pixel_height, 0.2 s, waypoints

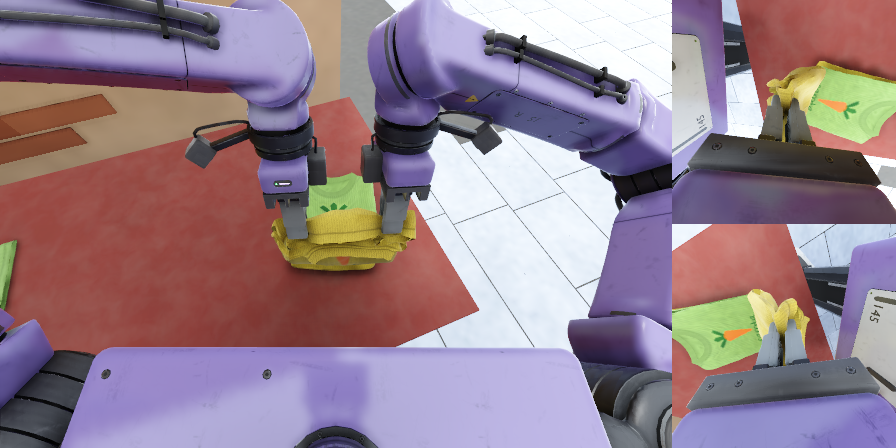R 79 348 192, 2 95 -31, 6 -31 -95, 11. L -56 348 184, 2 95 -31, -6 31 95, 11. Base. Head 0 62. Camera 588, 0 88 47, 100 0 0

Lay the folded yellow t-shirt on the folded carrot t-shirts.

R388225224488500499497 L298230224488500500496 B500500500 E499500
